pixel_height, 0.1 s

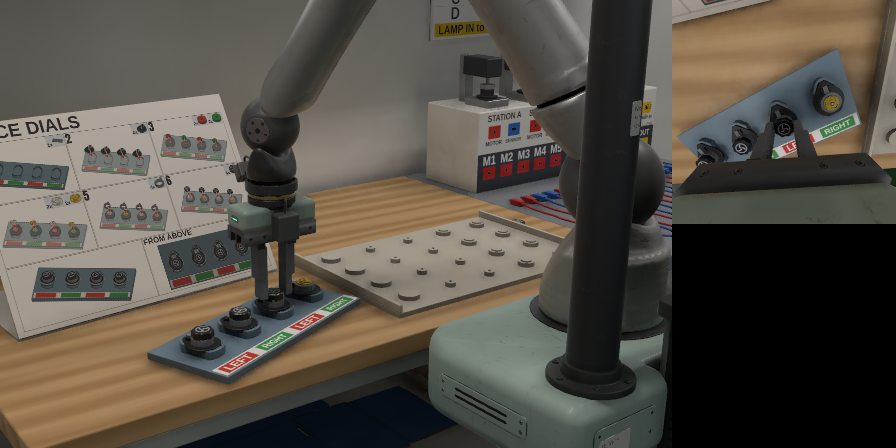R -87 456 1190, 0 100 0, 82 0 57, 27. Base. Camera 507, 0 29 96, 100 0 0

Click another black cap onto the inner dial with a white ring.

R273284053500500500491 B500500500
